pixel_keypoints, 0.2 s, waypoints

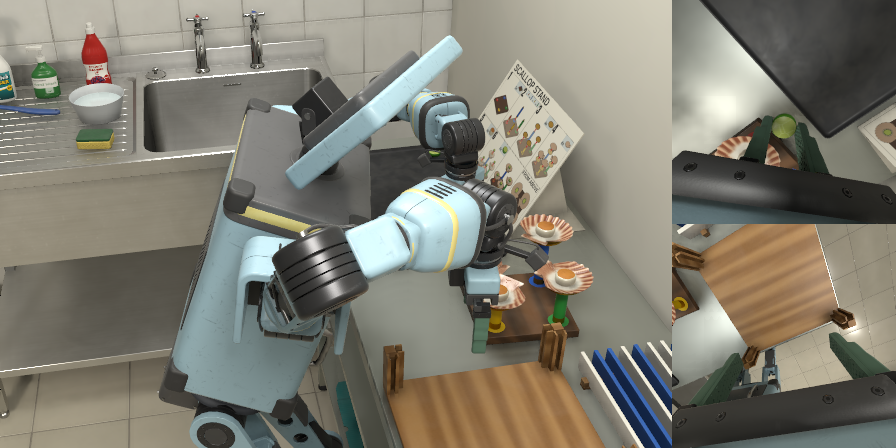R 217 151 1398, 2 83 55, -2 55 -83, 110. L 263 -4 1935, 2 84 55, 70 -40 59, 30. Base. Camera 2092, -1 -83 -55

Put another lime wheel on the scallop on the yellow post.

R642550500632605500641684500 L633437474634504474622516476 B500500500
